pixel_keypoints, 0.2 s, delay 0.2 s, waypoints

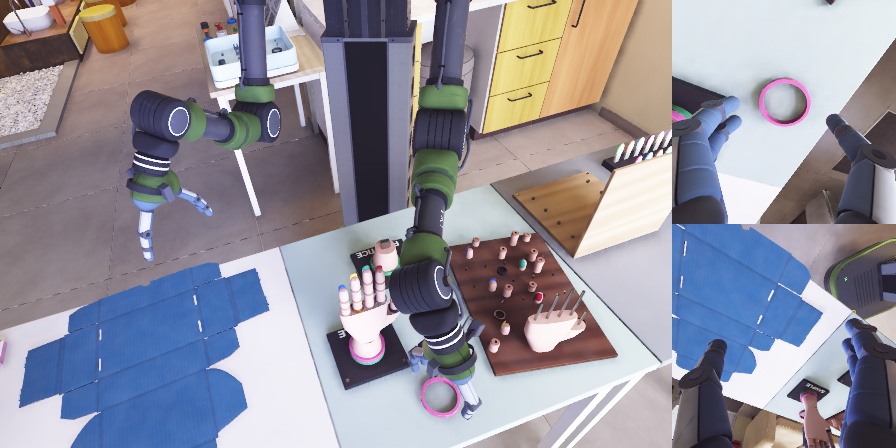R -321 12 832, 9 70 71, 56 -63 54, 126, tips 0 -75 146, 12 74 147, -12 74 147. L 190 290 735, 9 70 71, 59 54 -61, 95, tips 0 57 146, 12 -56 147, -12 -56 147. Base. Camera 792, -10 -70 -71

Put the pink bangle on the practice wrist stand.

R318440500 L609706531623782536584720520t500491500i500509500m500509500 B500500500
